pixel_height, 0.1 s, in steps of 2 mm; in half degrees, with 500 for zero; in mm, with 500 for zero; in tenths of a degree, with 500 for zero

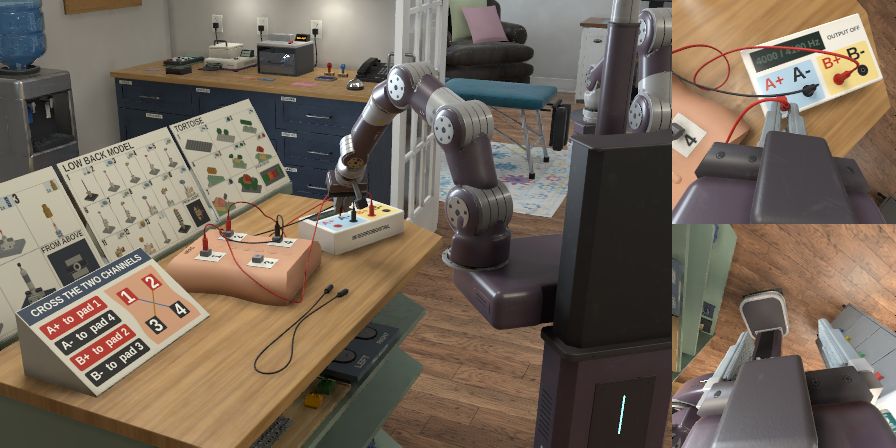R 614 546 1826, 0 100 0, 97 0 24, 94. L 15 666 1916, -13 81 58, 98 1 21, 12. Base. Camera 1600, 0 35 94, 100 0 0

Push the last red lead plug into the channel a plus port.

R590171527 L340206466500500500488 B500500500
